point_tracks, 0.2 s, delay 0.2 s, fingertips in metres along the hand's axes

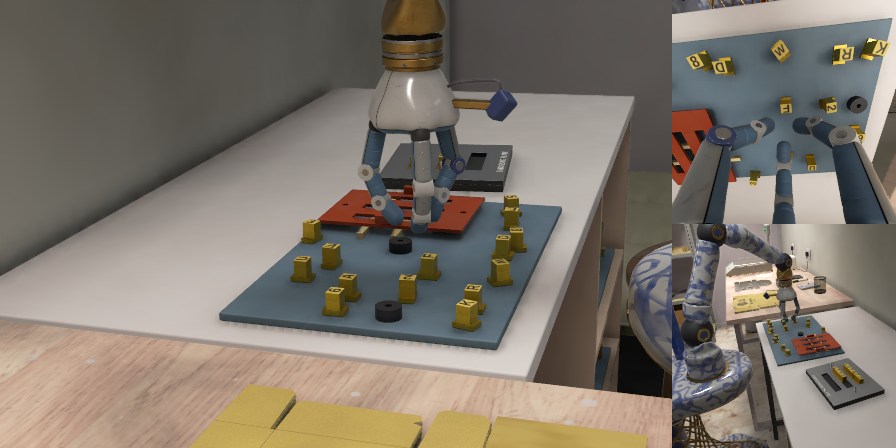R 80 -12 1070, 4 95 31, -81 21 -54, 25, tips 0 -21 147, 18 10 147, -18 10 147. Base. Camera 395, -3 -95 -31
0: (412.2, 94.8, 1.033)
1: (431.2, 207.1, 1.082)
2: (396.9, 216.2, 1.058)
3 thumb: (0.000, -0.021, 0.147)
4 index: (0.018, 0.010, 0.147)
5 middle: (-0.018, 0.010, 0.147)
base: (0.000, 0.000, 0.000)

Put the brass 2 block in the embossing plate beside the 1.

0: (405.4, 123.2, 0.975)
1: (422.5, 239.8, 1.027)
2: (392.3, 252.1, 0.996)
3 thumb: (0.000, -0.020, 0.147)
4 index: (0.017, 0.010, 0.146)
